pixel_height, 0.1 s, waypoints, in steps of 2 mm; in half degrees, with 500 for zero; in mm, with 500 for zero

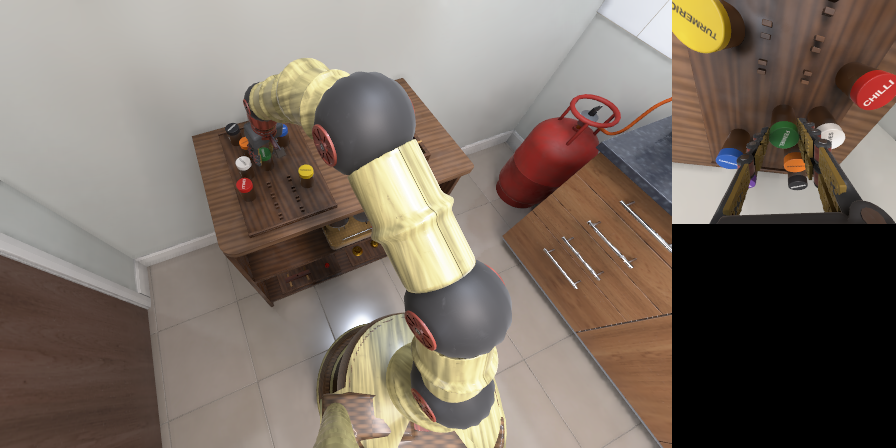R -224 700 626, -23 93 29, -79 0 -62, 43. Camera 1535, 0 88 47, 100 0 0

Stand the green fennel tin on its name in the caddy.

R262148428499500500493
